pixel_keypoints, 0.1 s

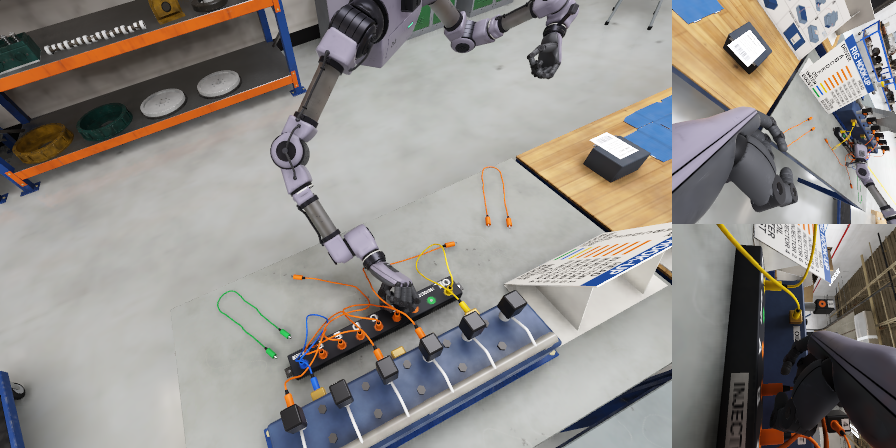R 162 235 844, -1 99 -12, 84 -5 -54, 13, tips 16 27 108, 23 66 110, 5 43 74, -11 40 66, -27 37 60. L 645 -506 1060, -83 55 -5, -54 -82 -17, 12, tips 15 -28 109, 23 -65 110, 5 -44 74, -11 -40 66, -27 -38 59. Base. Camera 893, -13 -60 -79

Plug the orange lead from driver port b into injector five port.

R560546469554616471569618465t500500500i500500500m500500500r500500500l500500500 L723240500691261499696278501i500501500m500499499r500500500l500500500 B500500500
